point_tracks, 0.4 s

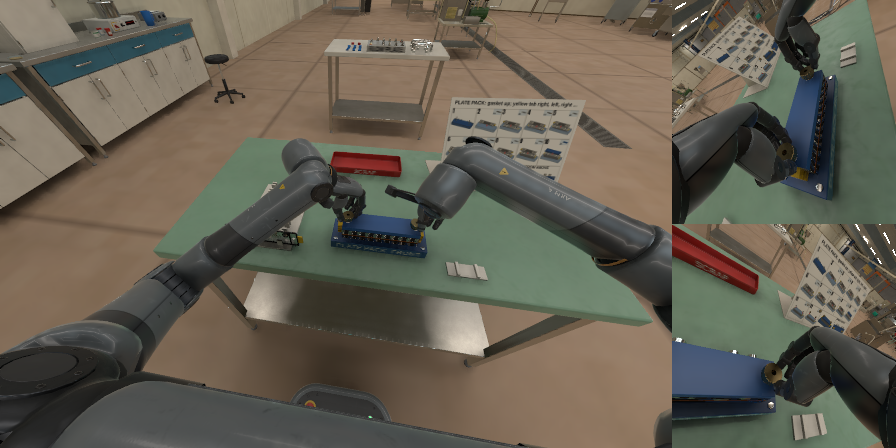R 228 -2 586, 2 64 77, 57 -64 52, 12, tips 15 33 123, 25 65 126, 6 58 123, -13 55 121. L 35 -25 614, 1 66 75, -86 38 -32, 21, tips 15 -25 123, 25 -63 124, 6 -63 123, -14 -60 121. Base. Camera 543, 0 -66 -75
0: (437.6, 187.6, 0.494)
1: (419.9, 226.4, 0.578)
2: (424.5, 218.5, 0.595)
3: (0.015, 0.033, 0.123)
4: (0.025, 0.065, 0.126)
5: (0.006, 0.058, 0.123)
6: (-0.013, 0.055, 0.121)
10: (349.4, 178.5, 0.524)
11: (341.4, 216.6, 0.608)
12: (354.0, 211.0, 0.621)
13: (0.015, -0.025, 0.123)
14: (0.025, -0.063, 0.124)
15: (0.006, -0.063, 0.123)
16: (-0.014, -0.060, 0.121)
base: (0.000, 0.000, 0.000)

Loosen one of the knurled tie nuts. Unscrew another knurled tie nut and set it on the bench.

0: (436.2, 187.5, 0.496)
1: (418.5, 226.3, 0.579)
2: (423.2, 218.3, 0.597)
3: (0.015, 0.031, 0.123)
4: (0.025, 0.066, 0.126)
5: (0.006, 0.059, 0.123)
6: (-0.014, 0.056, 0.121)
10: (350.2, 178.2, 0.525)
11: (344.5, 215.3, 0.611)
12: (352.7, 211.7, 0.619)
13: (0.024, -0.068, 0.103)
14: (0.023, -0.039, 0.114)
15: (0.006, -0.053, 0.119)
base: (0.000, 0.000, 0.001)
